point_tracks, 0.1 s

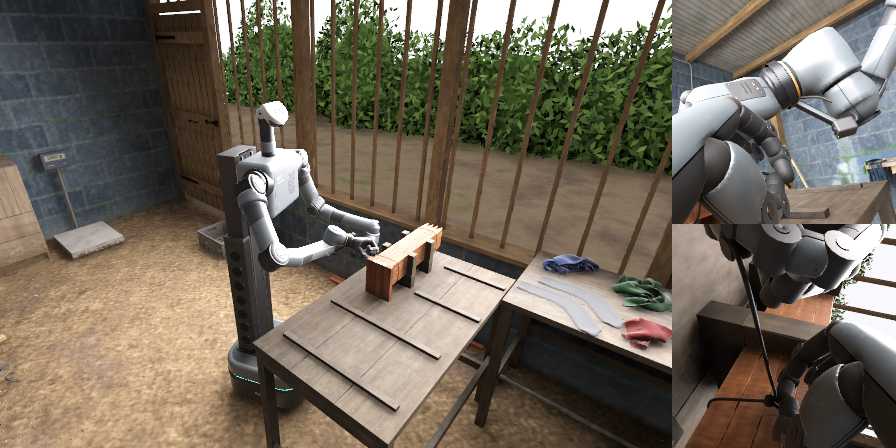R 177 159 1696, 63 71 -31, 70 -36 62, 0, tips 17 42 107, 24 51 109, 6 45 64, -13 41 57. L 72 153 1783, -56 70 -45, -11 47 87, 0, tips 13 -44 106, 24 -47 108, 6 -45 63, -14 -43 56. Base. Camera 1815, 0 -90 -44
0: (357.3, 239.2, 1.733)
1: (373.6, 259.8, 1.690)
2: (376.4, 257.9, 1.702)
3: (0.017, 0.042, 0.107)
4: (0.024, 0.051, 0.109)
5: (0.006, 0.045, 0.064)
6: (-0.013, 0.041, 0.057)
10: (364.0, 237.4, 1.837)
11: (350.1, 256.6, 1.792)
12: (350.7, 254.9, 1.775)
13: (0.013, -0.044, 0.106)
14: (0.024, -0.047, 0.108)
15: (0.006, -0.045, 0.063)
16: (-0.014, -0.043, 0.056)
base: (0.000, 0.000, 0.000)

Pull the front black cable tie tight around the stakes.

0: (357.6, 239.4, 1.732)
1: (373.8, 259.9, 1.689)
2: (376.7, 258.0, 1.702)
3: (0.018, 0.049, 0.104)
4: (0.023, 0.042, 0.104)
5: (0.006, 0.045, 0.063)
6: (-0.013, 0.043, 0.056)
10: (363.8, 237.4, 1.838)
11: (350.0, 256.6, 1.793)
12: (350.6, 254.9, 1.775)
13: (0.019, -0.049, 0.103)
14: (0.023, -0.040, 0.103)
16: (-0.013, -0.043, 0.056)
